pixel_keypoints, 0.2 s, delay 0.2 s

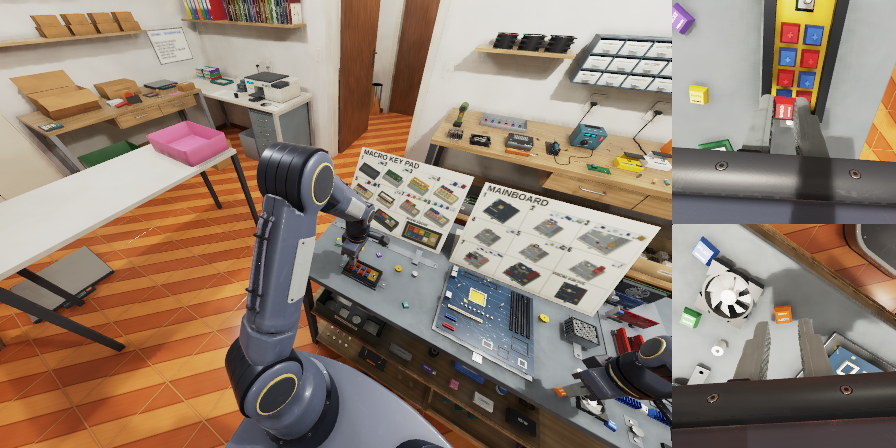R 558 384 518, 0 70 71, -99 8 -7, 24. L 64 122 779, 0 70 71, -52 61 -60, 17. Base. Camera 695, 0 -70 -71

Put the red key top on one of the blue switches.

R786730500 L519520508514561502521545513 B500500500
